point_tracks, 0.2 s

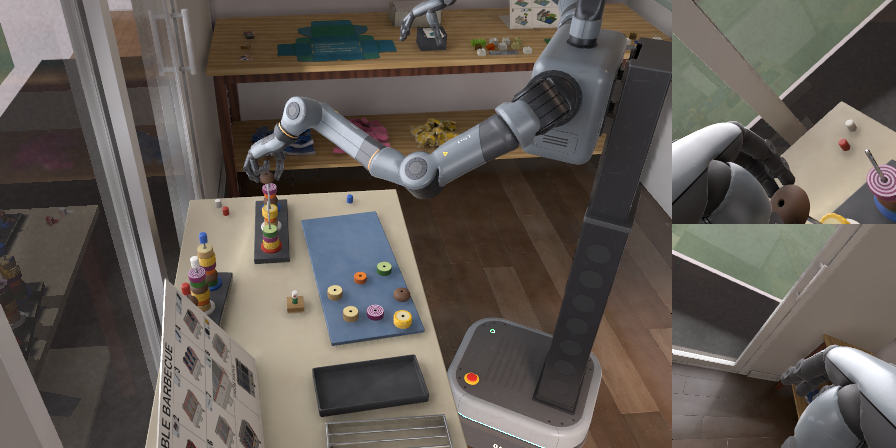R 261 -565 1977, 1 80 60, -89 -27 38, 96, tips 17 -13 122, 29 106 123, 6 107 125, -18 107 121. L -185 -132 1735, 1 80 60, 100 0 -2, 34, tips 17 -21 123, 26 -72 124, 6 -72 124, -13 -41 61. Base. Camera 1121, -1 -80 -60
0: (423.3, -1.7, 1.905)
1: (438.5, 41.1, 1.955)
2: (402.9, 35.0, 1.999)
3: (0.017, -0.013, 0.122)
4: (0.029, 0.106, 0.123)
5: (0.006, 0.107, 0.125)
6: (-0.018, 0.107, 0.121)
10: (262.4, 134.2, 1.663)
11: (276.1, 173.8, 1.734)
12: (255.8, 173.8, 1.736)
13: (0.017, -0.021, 0.123)
14: (0.026, -0.072, 0.124)
15: (0.006, -0.072, 0.124)
16: (-0.013, -0.041, 0.061)
base: (0.000, 0.000, 0.000)

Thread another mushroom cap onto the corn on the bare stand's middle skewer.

0: (423.3, -1.7, 1.905)
1: (438.6, 41.0, 1.955)
2: (402.9, 35.0, 1.999)
10: (263.0, 137.1, 1.670)
11: (274.0, 176.4, 1.741)
12: (259.2, 176.5, 1.742)
13: (0.018, -0.026, 0.123)
14: (0.026, -0.070, 0.125)
15: (0.006, -0.070, 0.124)
16: (-0.013, -0.041, 0.062)
